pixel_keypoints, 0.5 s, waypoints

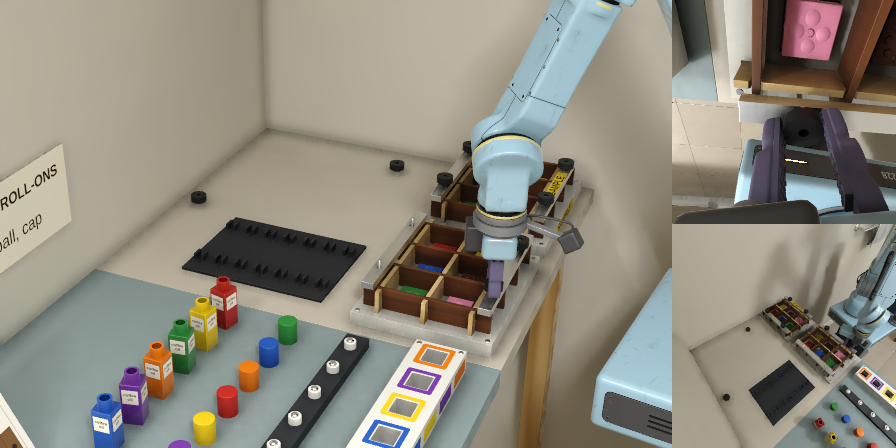R 208 81 1468, -1 88 48, 8 -48 87, 25. Camera 855, 1 -88 -48

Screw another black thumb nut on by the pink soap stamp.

R654467506640589517654586494
